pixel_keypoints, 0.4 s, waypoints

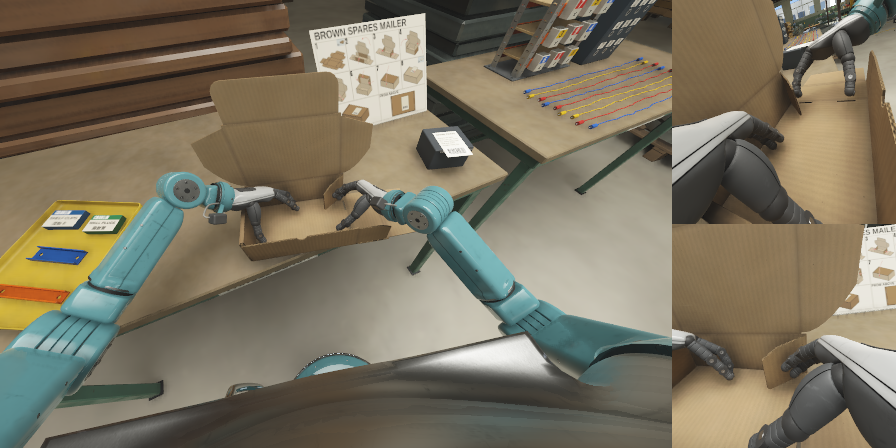R 8 -36 562, -73 42 54, -6 -82 56, 85, tips 15 -3 125, 21 95 126, 4 97 125. L -145 -4 576, 36 66 65, -58 71 -40, 96, tips 17 14 121, 21 -106 124, 4 -106 125. Base. Head -10 56. Camera 1310, 0 -56 -83

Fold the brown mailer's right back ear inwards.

R531434523495493526493449516t500500500i501500500m500500500 L416451525429526521457481517t492492501i500500501m497509502 B500500500
